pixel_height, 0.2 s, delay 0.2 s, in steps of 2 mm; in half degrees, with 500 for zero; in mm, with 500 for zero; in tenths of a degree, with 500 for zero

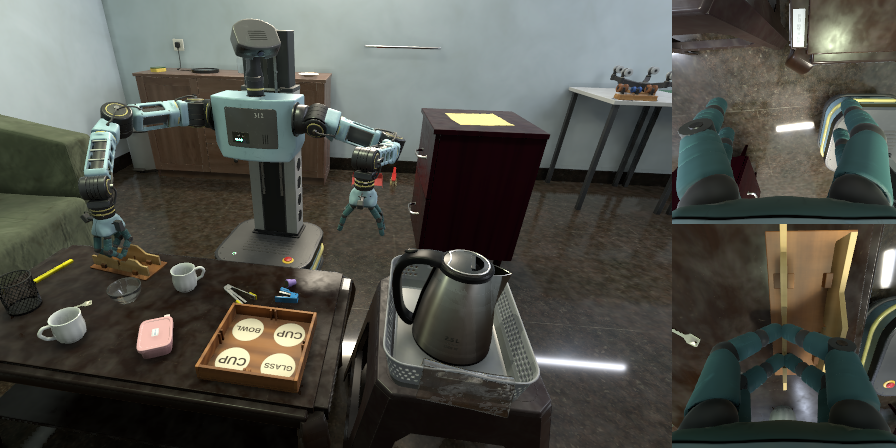R -665 631 948, 0 100 0, 29 0 96, 0, tips 19 -8 128, 19 4 126, -19 6 127, -19 -6 127. L 93 552 1009, 0 100 0, -98 0 19, 112, tips 19 66 131, 19 -66 131, -19 -66 131, -19 66 131. Base. Camera 1117, 1 47 88, 100 -2 0

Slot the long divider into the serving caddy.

R118261228500500500516t500492504i500512505m500510505r500490505 L360226283 B500500500
